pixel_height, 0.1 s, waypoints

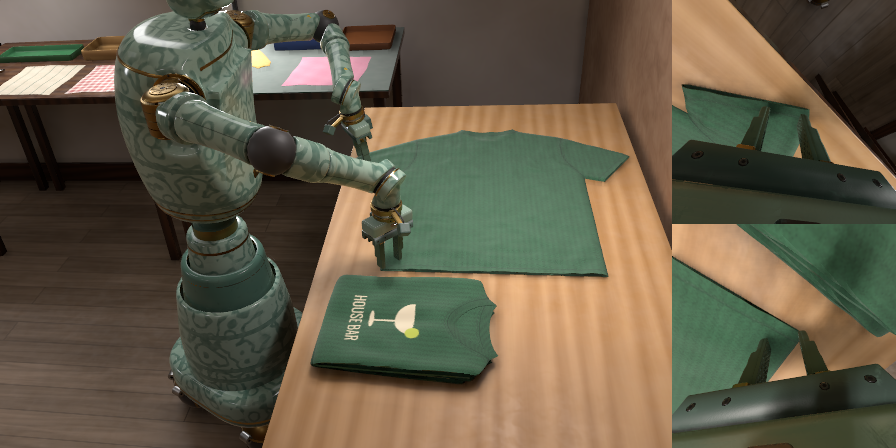R 30 970 1281, -1 100 1, -81 0 -58, 38. L -14 969 1786, 16 99 6, -37 0 93, 38. Base. Camera 993, -5 56 83, 100 10 0

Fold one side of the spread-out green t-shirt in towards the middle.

R389259019500499500500 L362155020500500500500 B499499500
